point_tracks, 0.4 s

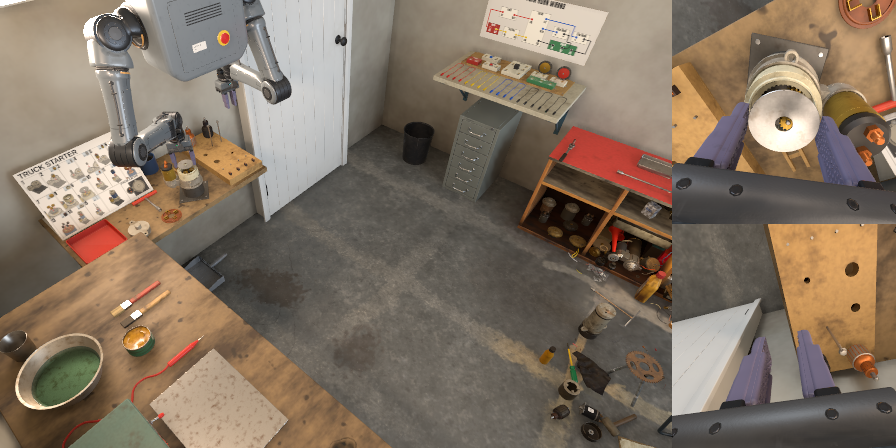R -495 -564 1924, -1 70 71, -69 51 -51, 28. L -657 -267 1780, -1 69 72, -97 18 -19, 66. Base. Camera 1266, 1 -70 -72
0: (224.9, 78.5, 1.838)
1: (233.7, 101.0, 1.936)
2: (225.2, 104.7, 1.911)
10: (176.4, 138.3, 1.693)
11: (173.5, 163.1, 1.771)
12: (194.1, 160.1, 1.788)
base: (0.000, 0.000, 0.000)

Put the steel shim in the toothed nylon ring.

10: (177.4, 140.8, 1.701)
11: (174.8, 165.3, 1.780)
12: (194.6, 162.4, 1.795)
